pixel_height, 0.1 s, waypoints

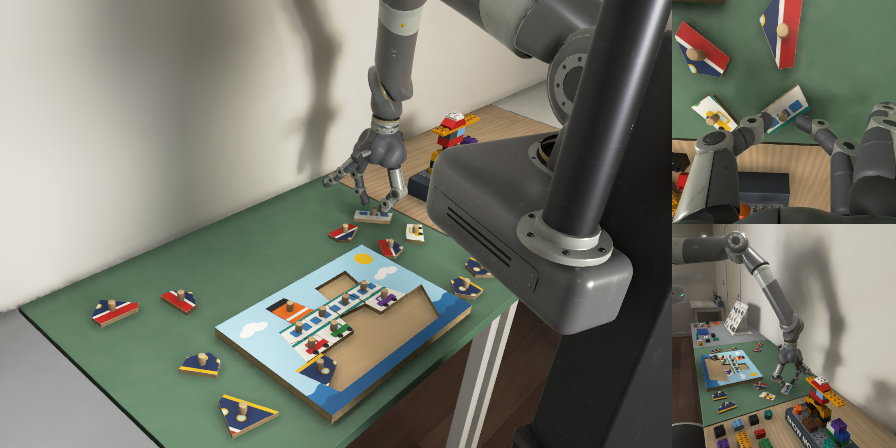R 151 736 1322, 0 100 0, -75 0 66, 29, tips 0 -27 176, 30 119 162, 0 26 178, -30 124 157. Base. Camera 782, 4 52 85, 100 -9 0

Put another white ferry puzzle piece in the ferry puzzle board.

R373204035501499500488t500507500i500506494m500494500r500500500 B500500500
